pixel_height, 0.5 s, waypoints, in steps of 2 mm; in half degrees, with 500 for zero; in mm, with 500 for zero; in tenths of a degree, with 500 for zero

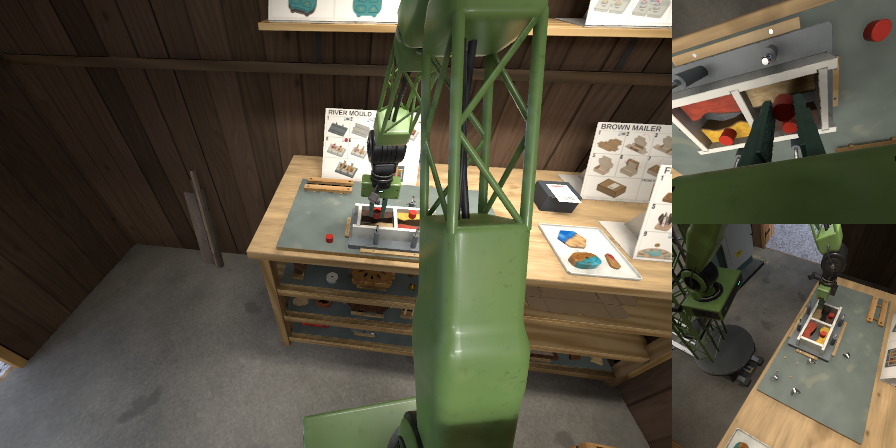R 131 580 682, -1 100 0, -99 -1 11, 24. Base. Camera 1534, 0 67 74, 100 0 0

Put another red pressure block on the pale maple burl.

R377218469500502499476 B500500500
